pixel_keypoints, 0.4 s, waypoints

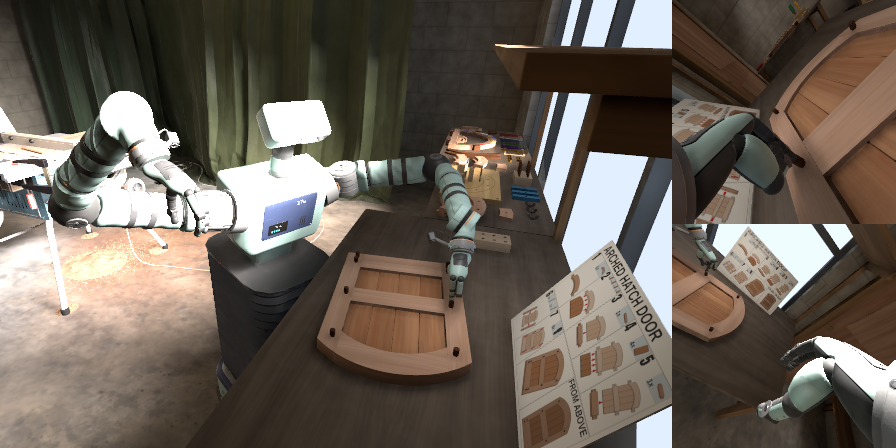R -262 -1 681, -1 90 43, 84 24 -48, 59, tips 12 3 104, 18 75 105, 3 75 105. L 296 187 975, -4 96 29, 20 -28 94, 0, tips 17 -37 67, 15 -38 104, 5 -36 62. Base. Camera 641, 1 -90 -43

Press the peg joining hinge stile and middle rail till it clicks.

R342400498340491496367506500t500499500 L621546502614608503615613503t501499501i499496501m500500500 B500500500
